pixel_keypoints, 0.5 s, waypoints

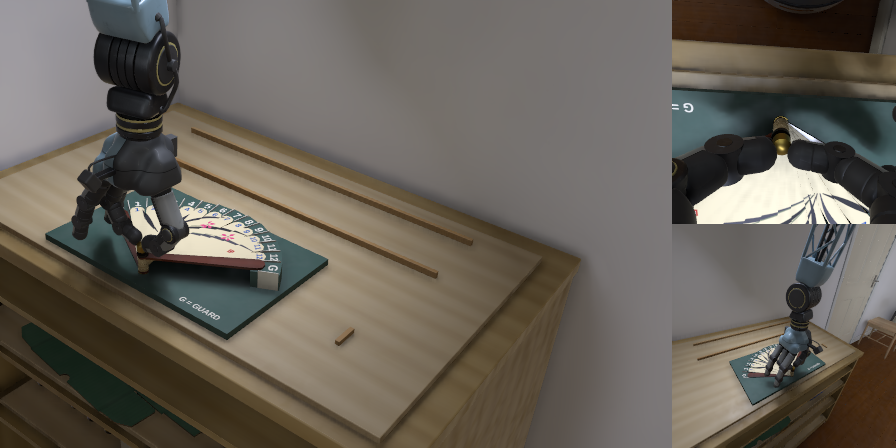R -279 28 1107, -11 86 51, -82 -36 43, 7, tips 0 -18 158, 30 94 176, 0 13 160, -30 95 176. Camera 1472, 7 -85 -52

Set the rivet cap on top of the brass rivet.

R305417501314534500298522501t500499500i500501500m500500501r500500500
